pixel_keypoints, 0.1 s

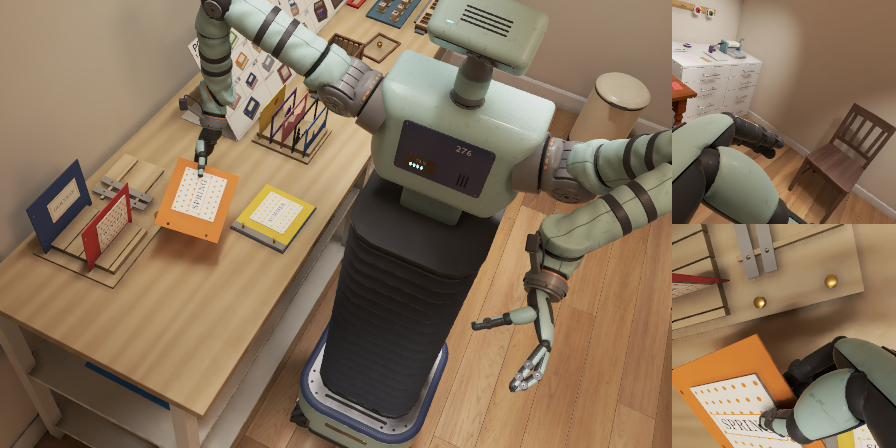R -322 -117 1565, -2 92 -38, -31 36 88, 0, tips 13 31 105, 21 45 105, 5 44 106. L 233 189 957, -86 51 2, -45 -77 46, 81, tips 13 10 103, 18 -89 104, 3 -89 105. Base. Camera 1322, 11 -63 -76

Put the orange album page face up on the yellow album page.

R391365519388426518388434522t500511497i499496499m501494497 L730629500 B500500500
